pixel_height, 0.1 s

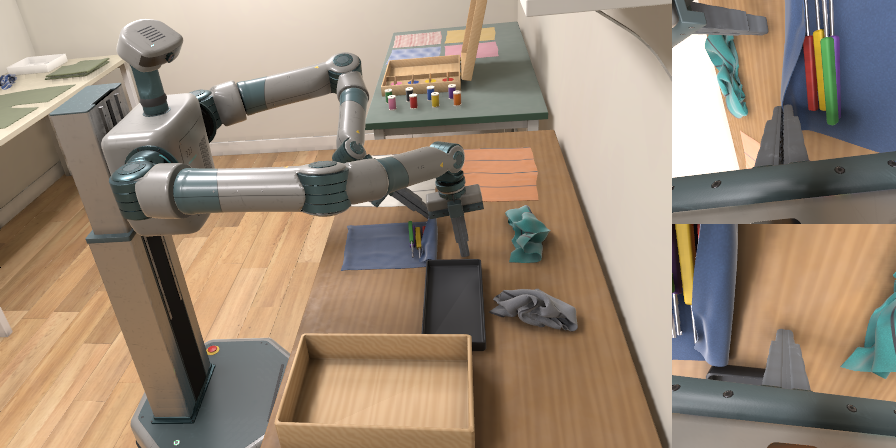R 208 881 1323, 14 99 -2, 99 -14 -9, 0. L 136 839 1461, 73 67 -12, -67 74 5, 2. Base. Camera 895, -7 50 86, 99 13 0

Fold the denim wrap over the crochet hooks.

R462249014500500500501 L425211056500500499498 B500500500
